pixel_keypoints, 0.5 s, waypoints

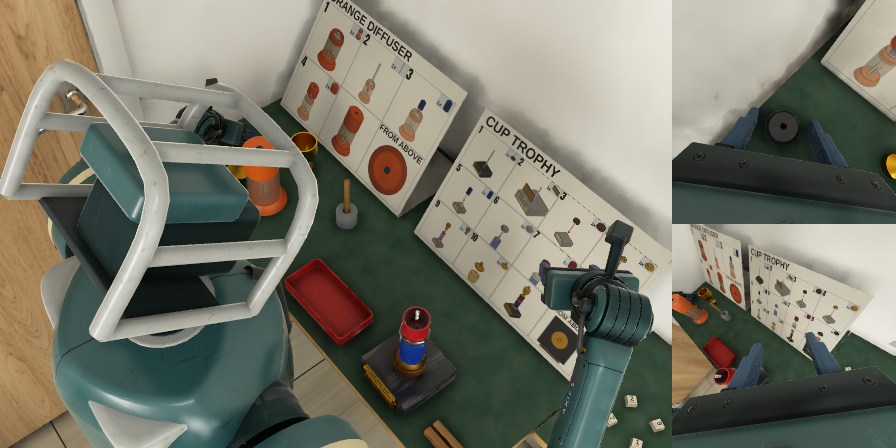R 330 68 1083, 4 -17 98, 100 4 -3, 59. L -225 -208 1705, 25 -5 97, 93 29 -23, 68. Base. Camera 2021, 0 -60 -80

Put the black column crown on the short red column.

R756604500 L377354500405363504393357496 B500500500
